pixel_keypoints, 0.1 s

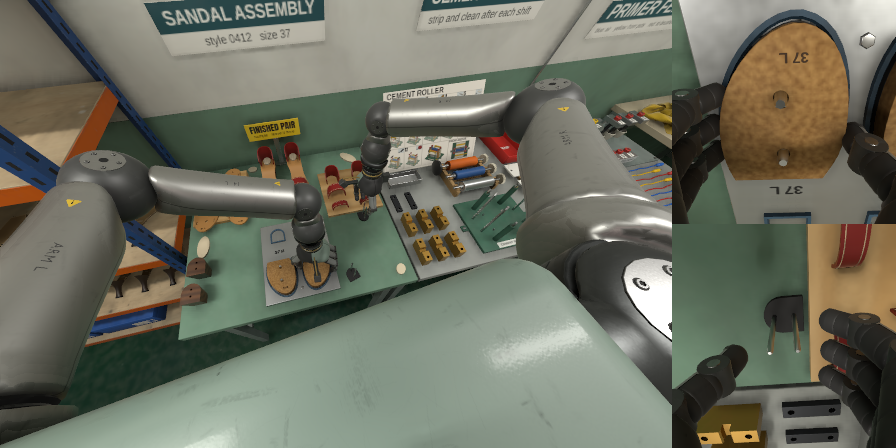R 105 -72 778, 1 53 85, -23 -83 52, 51, tips 0 -35 145, 23 33 147, 0 34 146, -23 33 147. L -63 127 711, 0 52 85, -99 11 -6, 81, tips 0 49 145, 23 -46 147, 0 -49 146, -23 -48 147. Base. Head -19 58. Camera 708, 0 -53 -85

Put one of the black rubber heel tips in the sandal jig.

R532437517531482518526461511t500504500i500497500m500497500r500497500 L476534500465561501493556500t500488499i500504500m500509500r500508500 B500500500
